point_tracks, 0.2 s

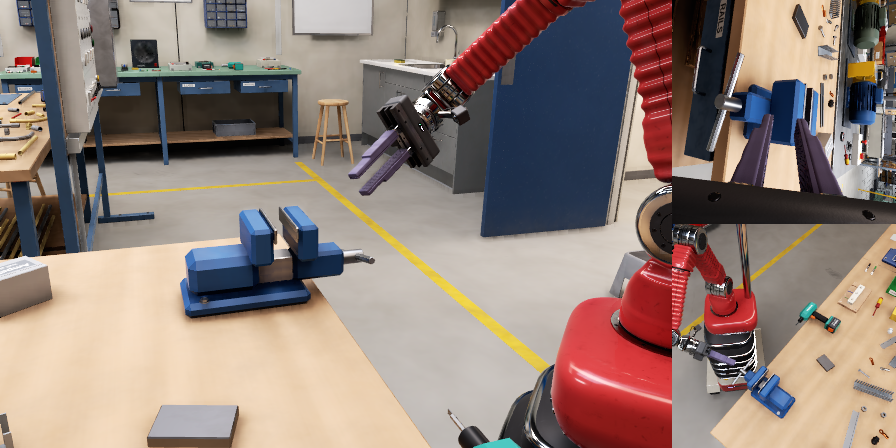R 46 -75 1053, -62 66 -42, -53 -75 -39, 25. Camera 1288, 1 -95 -32
0: (401.4, 138.3, 1.104)
1: (368.3, 190.0, 1.062)
2: (354.9, 169.6, 1.044)

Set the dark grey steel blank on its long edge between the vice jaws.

0: (389.0, 126.5, 1.062)
1: (364.5, 189.7, 1.025)
2: (335.6, 153.6, 0.996)
